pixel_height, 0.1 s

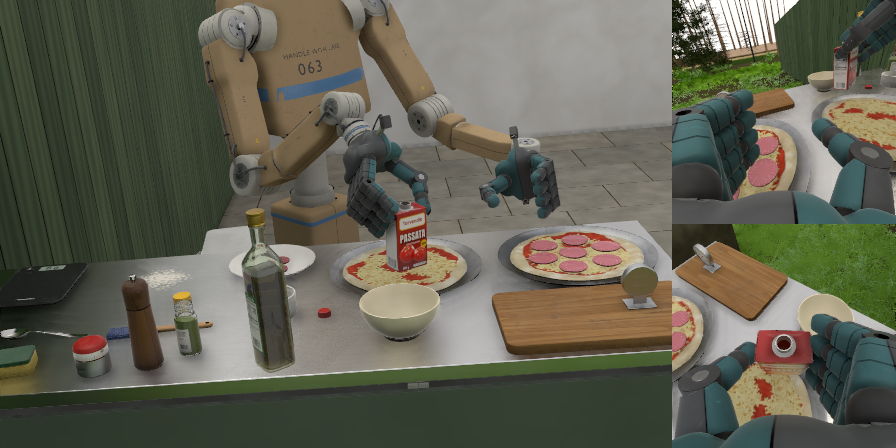R 78 558 1593, 38 67 -64, -86 -1 -52, 67, tips 0 -48 180, 43 45 183, 14 45 183, -14 45 183, -43 45 183. L 346 621 1790, -27 7 -96, -95 14 28, 76, tips 0 52 180, 43 -49 184, 14 -49 184, -14 -49 184, -43 -49 184. Camera 741, -3 34 94, 100 10 0

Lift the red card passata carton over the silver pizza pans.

R425198190499479495485t500509498i500496499m500495499r500495499l500496499 L516195121500500500501t500501500i500499500m500499500r500499500l500499500
